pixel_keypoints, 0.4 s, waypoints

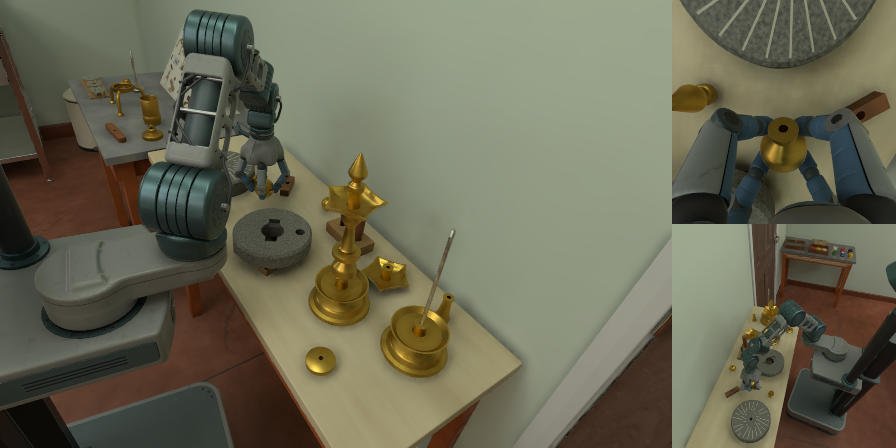R -201 -103 1146, -10 75 65, 99 2 13, 41, tips 0 -28 157, 28 0 157, 0 32 158, -32 0 158. Base. Camera 698, 10 -79 -61

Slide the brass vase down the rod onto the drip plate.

R426386473418432493435436488t500523488i468500482m500463480r536500481 B500500500
